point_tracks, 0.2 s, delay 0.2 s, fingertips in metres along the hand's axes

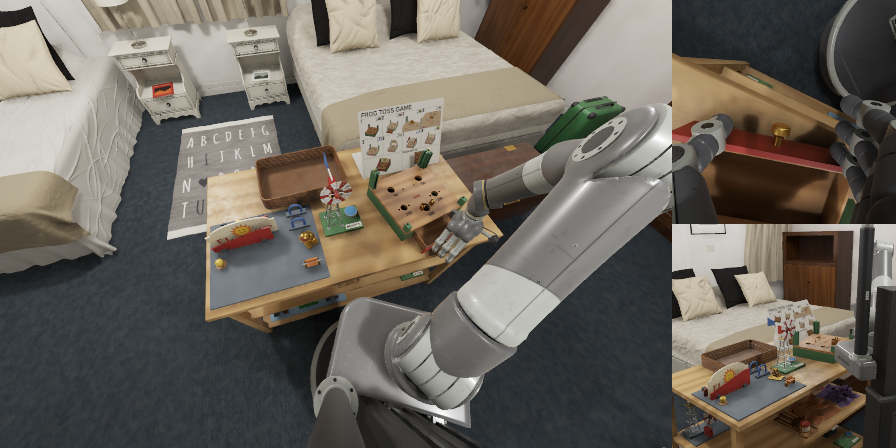R 461 78 882, 5 59 80, -77 53 -34, 114, tips 0 -69 177, 30 68 178, 0 69 178, -30 68 178. Camera 837, 0 -53 -85
0: (464.7, 224.8, 0.785)
1: (461.9, 233.4, 0.905)
2: (441.6, 252.6, 0.859)
3 thumb: (0.000, -0.069, 0.177)
4 index: (0.030, 0.068, 0.178)
5 middle: (0.000, 0.069, 0.178)
6 ring: (-0.030, 0.068, 0.178)

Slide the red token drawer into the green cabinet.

0: (457.1, 215.3, 0.800)
1: (454.2, 222.8, 0.925)
2: (432.6, 242.1, 0.878)
3 thumb: (0.000, -0.074, 0.175)
4 index: (0.030, 0.069, 0.178)
5 middle: (0.000, 0.070, 0.178)
6 ring: (-0.030, 0.071, 0.178)
